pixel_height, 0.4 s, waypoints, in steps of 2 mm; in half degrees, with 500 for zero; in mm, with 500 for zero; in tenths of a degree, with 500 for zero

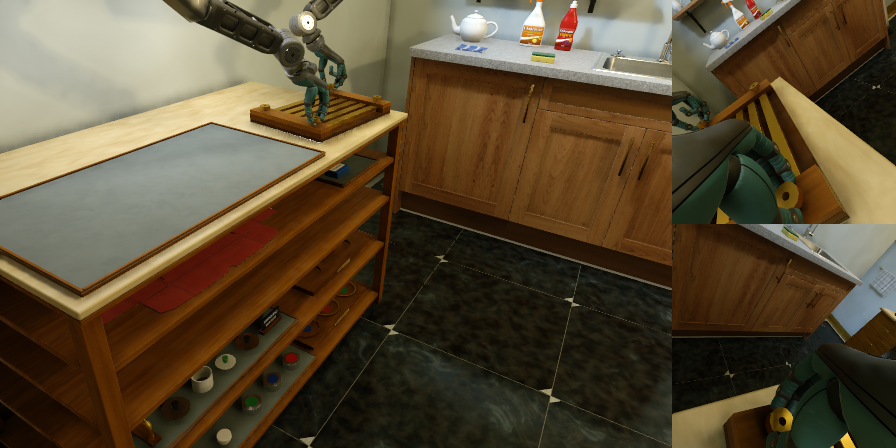R 3 409 1691, 0 100 1, 98 0 18, 21, tips 15 27 124, 24 62 126, 7 65 125, -10 41 58. L -38 410 1306, 1 100 0, -58 1 -82, 22, tips 16 -27 124, 24 -64 126, 6 -64 125, -10 -40 60. Base. Camera 1295, 2 50 87, 100 -5 0

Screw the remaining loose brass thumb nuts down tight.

R330083443500571501485t501515496i498492498m499493498r500501498 L314116442500571500485t500487497i499509497m500506498r500498497 B500500500
